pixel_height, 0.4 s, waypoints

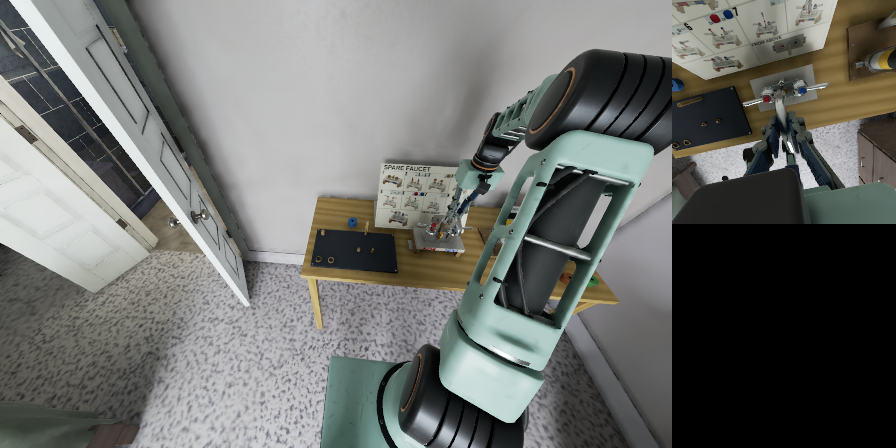R 393 525 518, -1 100 1, 100 1 -7, 17. Base. Camera 742, 0 75 67, 100 0 0

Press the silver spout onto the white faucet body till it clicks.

R454218188500503499491 B500500500
